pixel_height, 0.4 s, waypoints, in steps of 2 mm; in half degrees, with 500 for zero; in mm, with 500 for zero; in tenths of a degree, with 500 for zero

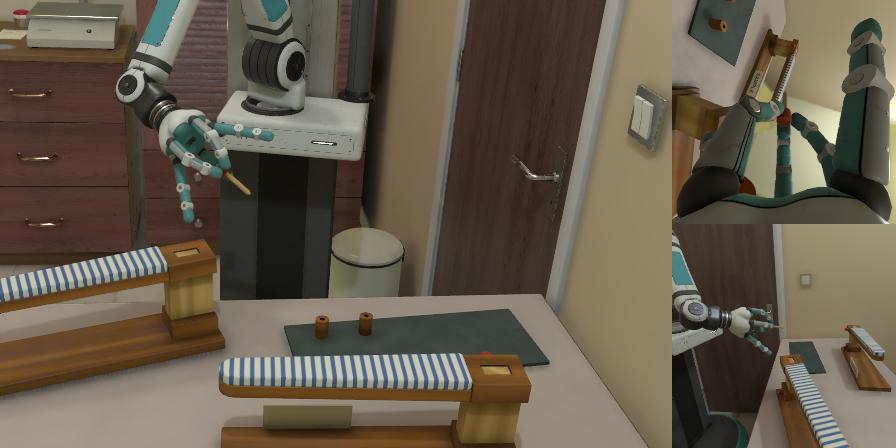R -162 546 1307, 69 31 -65, -31 -69 -65, 13, tips 0 -14 146, 99 -32 140, 9 12 146, -9 12 146, -100 -32 140. Base. Camera 1629, 3 44 90, 100 -6 0

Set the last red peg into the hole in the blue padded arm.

R201184521482537495487t500510494i494502503m494492494r506493495l500500500 B500500500
